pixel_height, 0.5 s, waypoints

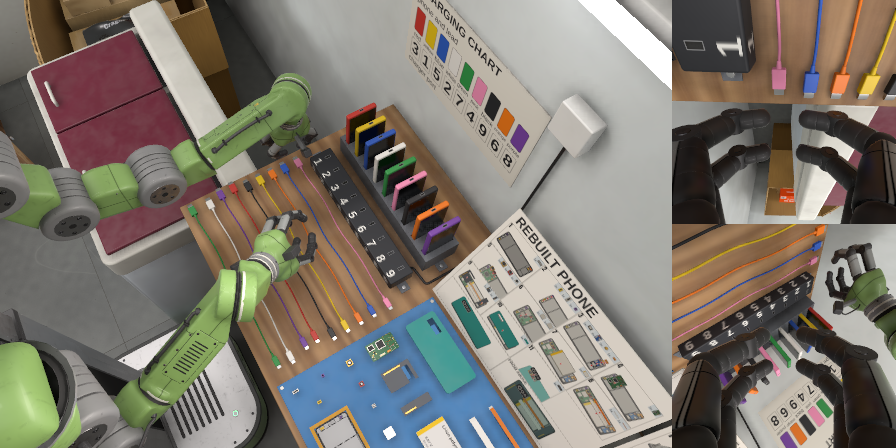R -89 973 430, 33 61 72, -39 -60 70, 24, tips 18 -20 147, 18 20 147, -18 20 147, -18 -20 147. L -135 1114 726, -11 97 20, -87 0 -50, 24, tips 18 20 130, 18 -20 131, -18 -20 131, -18 20 131. Base. Camera 1172, -1 91 42, 100 2 0

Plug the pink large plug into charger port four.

R298230199500500500499t500500500i500500500m500500500r500500500 L293153008500500500498t500500501i500501500m500501500r500499500 B500500500
